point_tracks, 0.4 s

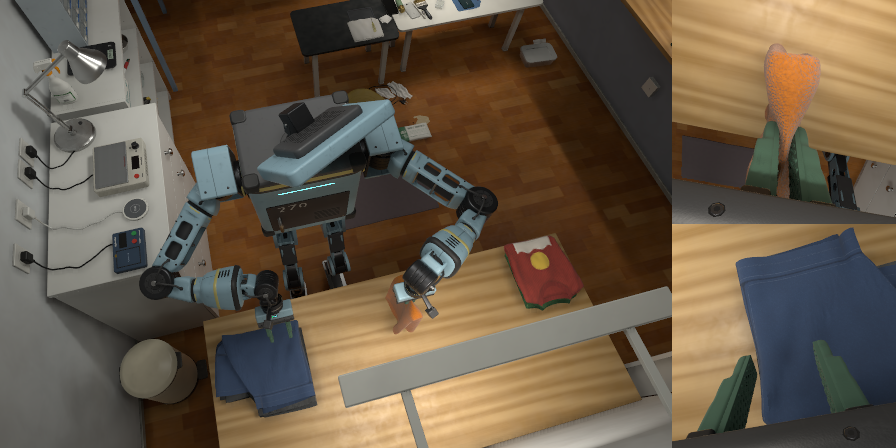R -176 355 1440, 13 84 53, -97 22 -10, 49. L 223 228 1373, 1 43 90, -97 22 -9, 10. Base. Camera 2414, -1 -44 -90
0: (271.9, 306.8, 1.376)
1: (290.4, 331.9, 1.443)
2: (269.2, 337.2, 1.437)
10: (414.3, 286.2, 1.265)
11: (403.8, 299.4, 1.372)
12: (413.1, 297.0, 1.375)
base: (0.000, 0.000, 0.000)

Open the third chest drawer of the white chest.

0: (271.9, 306.8, 1.376)
1: (290.4, 331.9, 1.444)
2: (269.2, 337.2, 1.437)
10: (414.3, 286.2, 1.265)
11: (404.6, 299.3, 1.372)
12: (412.5, 297.2, 1.374)
base: (-0.059, 0.000, 0.000)
